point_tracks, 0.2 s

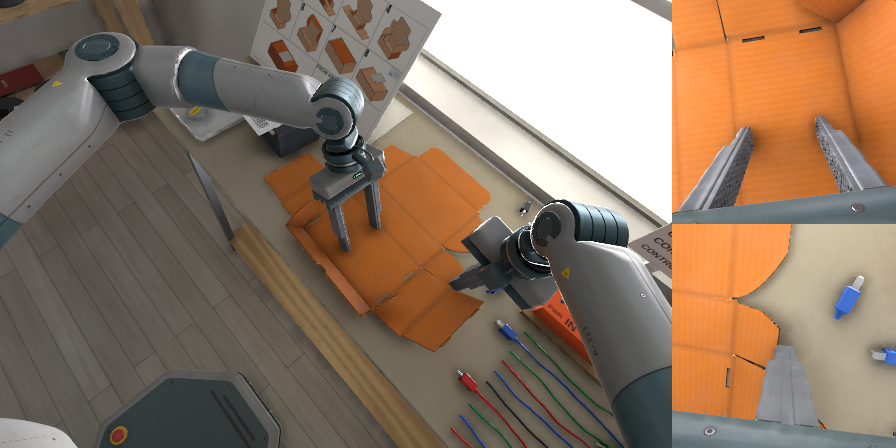R 227 108 608, -17 37 91, 62 76 -20, 0. L 48 18 655, 18 72 67, -77 53 -36, 69. Base. Camera 601, 9 -46 -88
0: (499.0, 265.0, 0.498)
1: (454.9, 277.4, 0.610)
2: (462.4, 286.0, 0.606)
10: (349.8, 184.0, 0.574)
11: (342.1, 244.7, 0.639)
12: (375.3, 220.5, 0.671)
base: (0.000, 0.000, 0.000)

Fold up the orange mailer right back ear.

0: (507.2, 269.9, 0.490)
1: (452.9, 270.3, 0.603)
2: (459.2, 279.3, 0.603)
10: (349.7, 187.5, 0.582)
11: (342.1, 247.1, 0.646)
12: (375.0, 223.2, 0.678)
